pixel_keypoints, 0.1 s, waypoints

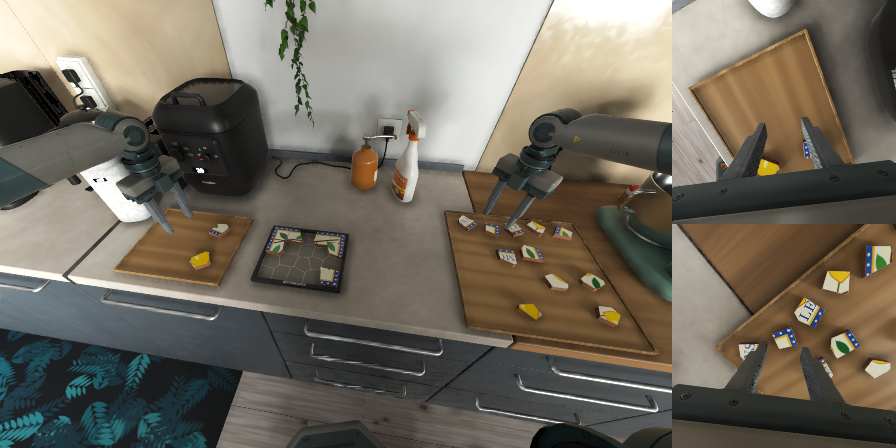R 455 -20 730, -1 69 72, 58 59 -56, 54. L -434 -10 719, 0 69 72, 42 -66 63, 56. Base. Head -6 46. Camera 586, 0 -69 -72

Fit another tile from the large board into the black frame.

R711439518671478516702501515 L321442501353480500331507500 B500500500 E501500
